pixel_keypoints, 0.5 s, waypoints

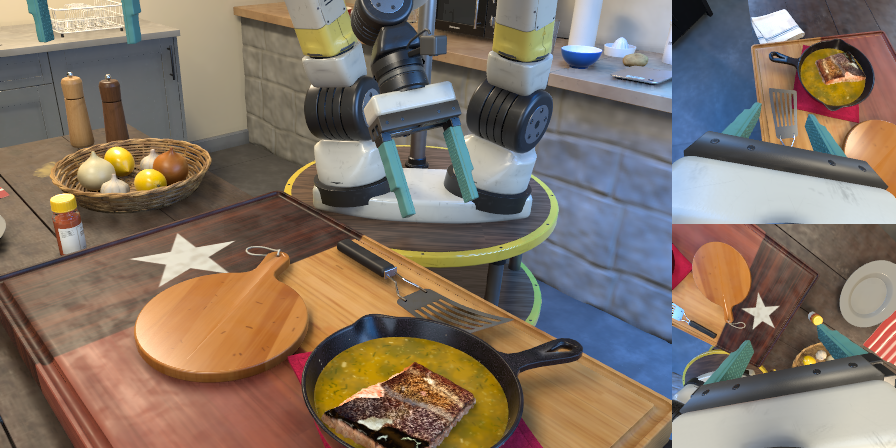R -328 -254 824, 0 89 45, -100 -4 8, 110. L 130 -31 789, 27 96 -12, -94 23 -25, 77. Camera 1433, 1 -89 -45

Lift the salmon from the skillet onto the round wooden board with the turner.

R230103499294214499200210499 L527400601541517563592491578
